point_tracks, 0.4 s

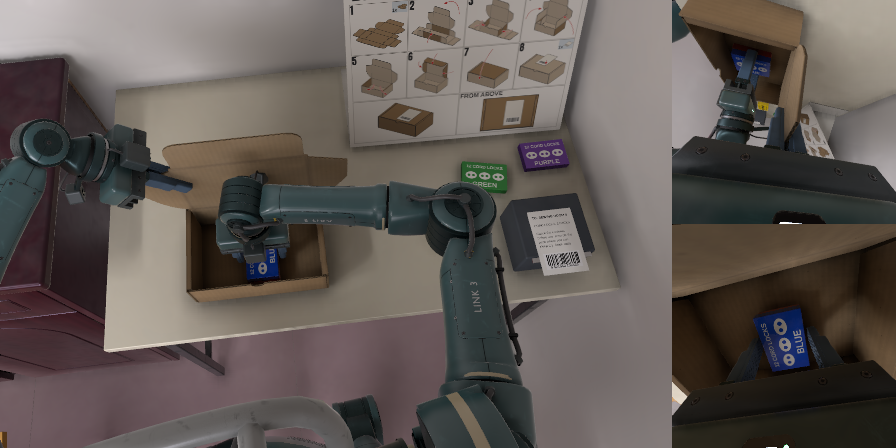R -132 51 950, 0 39 92, 99 -11 5, 63. L -242 -65 852, 71 19 68, -11 -92 38, 3. Base. Camera 1709, -1 -38 -92
0: (250.4, 226.0, 0.840)
1: (236.7, 254.6, 0.948)
2: (283.8, 249.3, 0.952)
10: (106.5, 161.1, 0.770)
11: (182.0, 175.5, 0.856)
12: (182.1, 188.1, 0.848)
base: (0.000, 0.000, 0.000)

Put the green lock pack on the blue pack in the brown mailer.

0: (249.5, 224.1, 0.832)
1: (232.6, 253.5, 0.941)
2: (286.5, 247.6, 0.945)
10: (107.6, 162.6, 0.775)
11: (182.6, 177.6, 0.860)
12: (182.7, 188.7, 0.853)
